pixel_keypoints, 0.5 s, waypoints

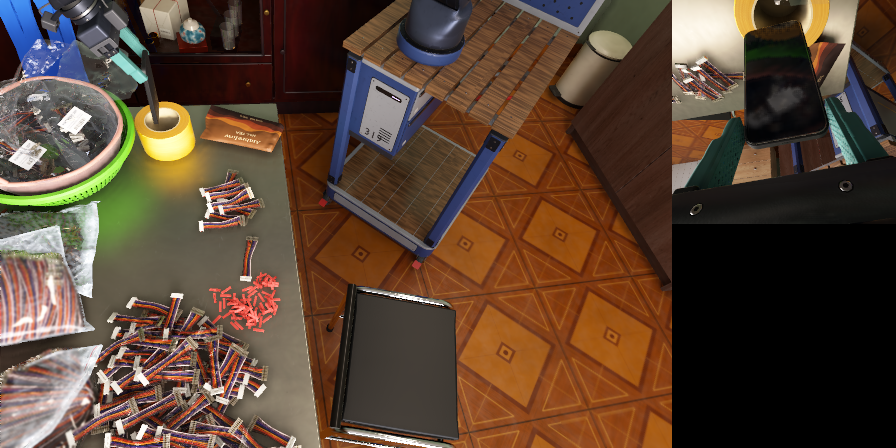R -397 -326 828, 36 43 83, -21 -83 51, 71. Camera 1571, 12 -52 -84

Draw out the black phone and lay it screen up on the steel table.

R307210470329318468319285464
